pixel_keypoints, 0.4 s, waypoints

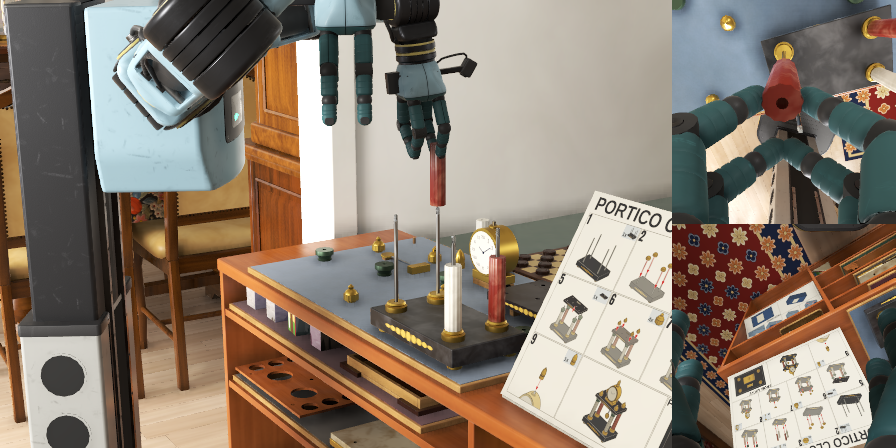R 12 -133 1238, 2 97 25, 1 -25 97, 112, tips 19 -66 131, 19 66 131, -19 66 131, -19 -66 131. L 135 -112 1684, 12 96 27, 24 23 -94, 16, tips 18 15 130, 19 -17 131, -19 -6 127, -19 5 127. Base. Camera 603, -2 -97 -25

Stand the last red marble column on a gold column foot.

R508156500510333500510308500i500500500m500500500 L580279501591398505586395497t500483493i500528486m500514492r500486492 B500500499
